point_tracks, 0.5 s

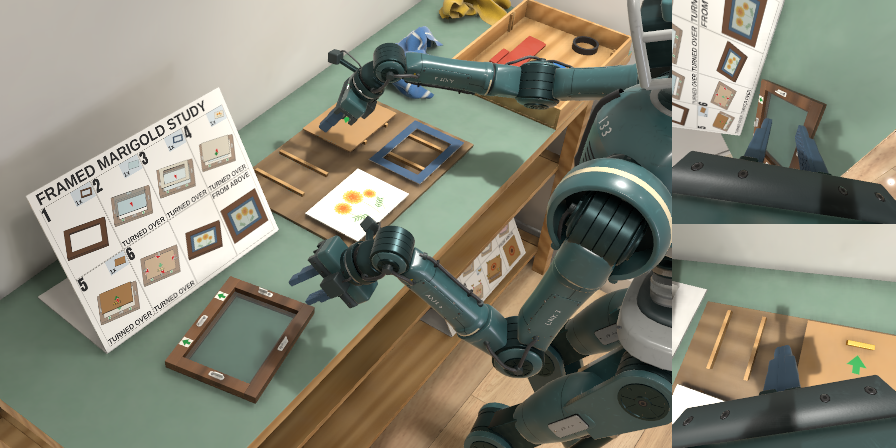R -20 -207 2000, -60 51 62, 20 -65 73, 0. L -52 109 1627, -67 33 66, 62 73 27, 34. Base. Camera 2073, 4 -74 -67
0: (360.6, 89.1, 1.925)
1: (324.3, 126.4, 1.992)
2: (326.3, 120.9, 2.007)
10: (352.6, 266.4, 1.548)
11: (314.2, 298.9, 1.634)
12: (294.0, 276.1, 1.620)
base: (0.000, 0.000, 0.000)

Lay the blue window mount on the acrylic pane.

0: (360.6, 89.1, 1.925)
1: (324.3, 126.4, 1.992)
2: (326.3, 120.8, 2.007)
10: (374.9, 265.6, 1.540)
11: (330.0, 293.7, 1.625)
12: (311.9, 269.9, 1.608)
